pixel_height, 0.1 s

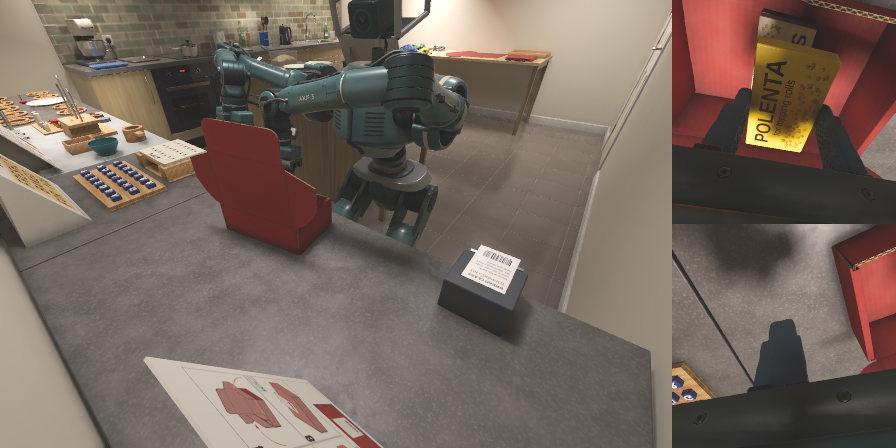R -293 333 834, -12 98 -14, 77 0 -64, 0. L -150 372 671, -8 99 -15, 86 -1 -51, 55. Base. Camera 480, -1 58 82, 100 1 0

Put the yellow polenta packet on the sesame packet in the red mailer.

R236152147 L277204066501499501492 B500500500
